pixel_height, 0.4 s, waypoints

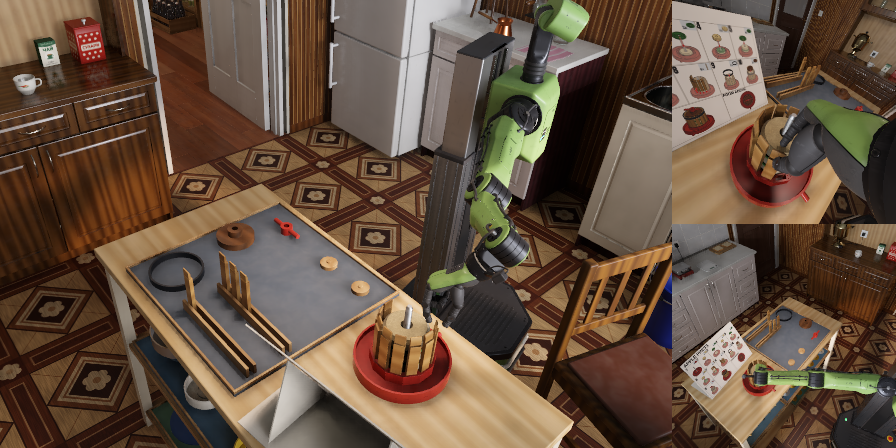R 253 925 917, -9 96 -26, -95 0 33, 10, tips 15 29 125, 15 65 126, 7 43 74, -10 40 66. Base. Camera 1093, 2 59 80, 100 -3 0

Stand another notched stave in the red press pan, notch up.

R437314180500499500500t500500500i500500500m500500500r500500500
